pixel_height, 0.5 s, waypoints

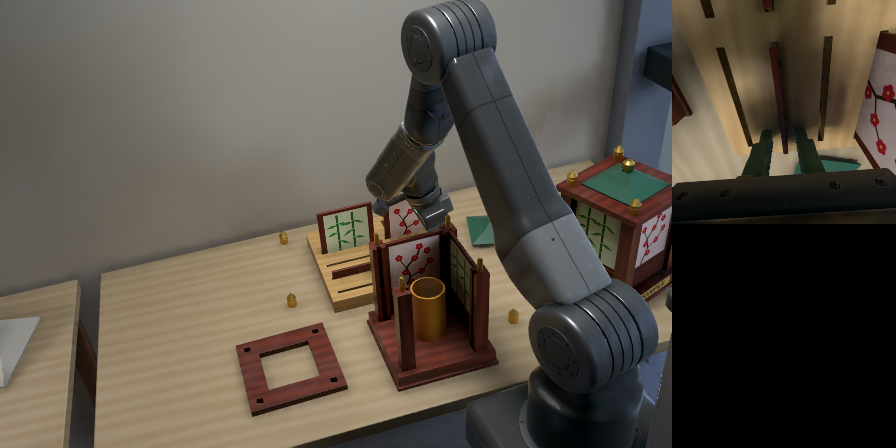R 128 850 1145, 25 97 6, -25 0 97, 26. Camera 899, -6 56 83, 99 10 0

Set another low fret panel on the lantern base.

R440243051500500500474
